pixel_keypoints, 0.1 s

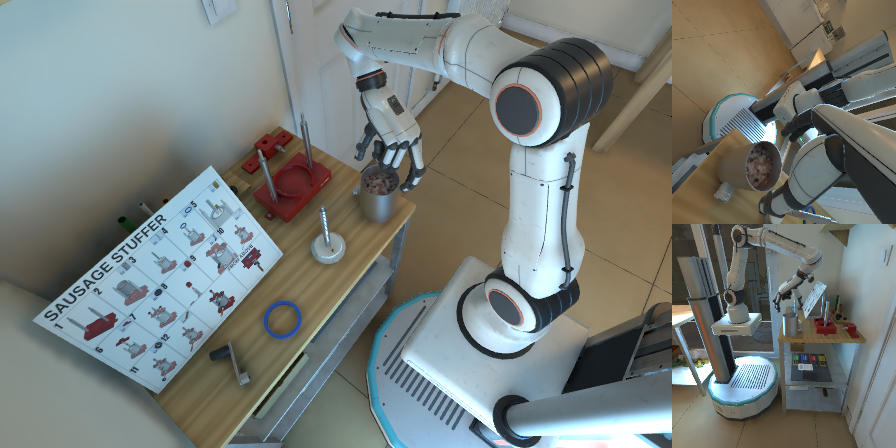R 115 -135 865, -19 67 71, 78 54 -31, 118, tips 21 -3 177, 34 136 178, 8 136 178, -14 57 94, -30 56 85. Base. Camera 1614, -5 -51 -86

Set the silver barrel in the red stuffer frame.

R562352513527393523571440506t500499500m500499500r500500499l501500500
